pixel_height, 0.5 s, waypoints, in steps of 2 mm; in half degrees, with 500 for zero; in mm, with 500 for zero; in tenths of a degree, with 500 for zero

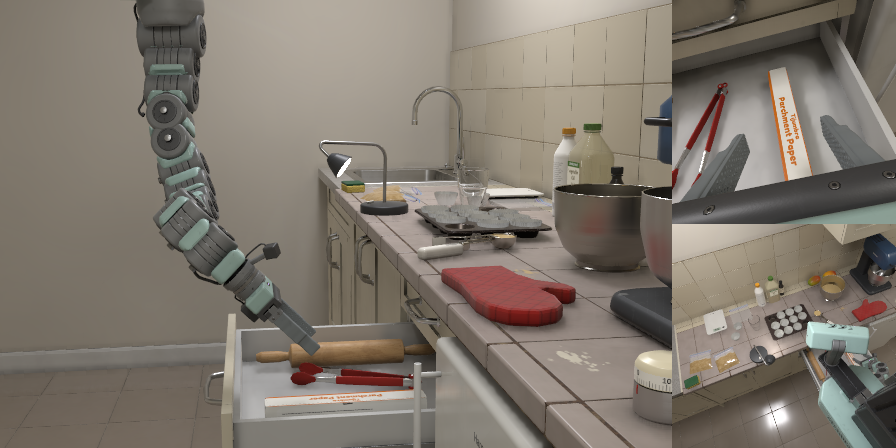R -55 451 1407, 70 71 8, 11 0 -99, 83. Base. Camera 1236, 0 16 99, 100 1 0

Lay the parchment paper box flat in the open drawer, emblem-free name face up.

R309337393500499500500 B500500500
